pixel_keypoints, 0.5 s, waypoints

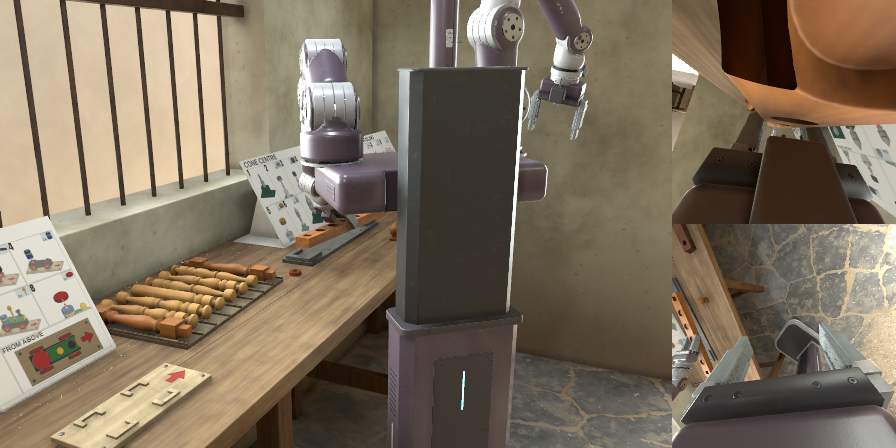R 538 -235 1499, -4 86 50, 83 31 -46, 94. L 29 -5 1836, 40 48 78, -86 -10 50, 50. Base. Camera 1378, -1 -97 -26

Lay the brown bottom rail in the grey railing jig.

R725286500 L509471529514499527530501533
